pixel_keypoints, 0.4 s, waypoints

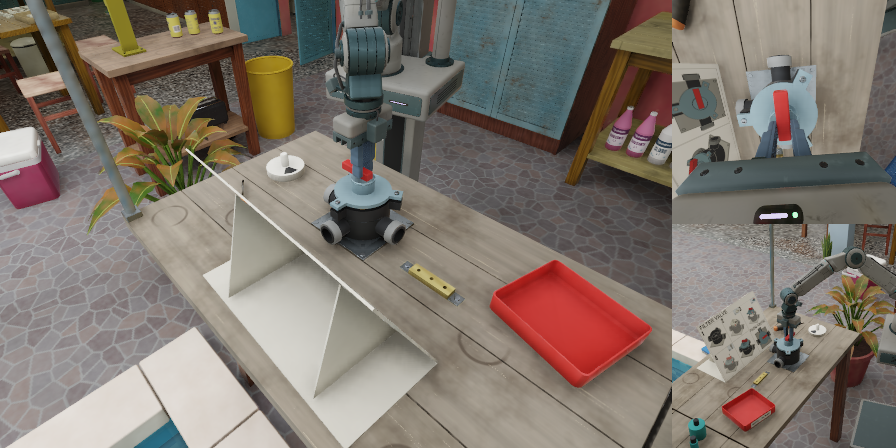R 53 -111 802, 3 76 65, 74 -46 50, 18. Camera 581, -3 -76 -65

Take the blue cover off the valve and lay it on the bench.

R526327496522415502529409490
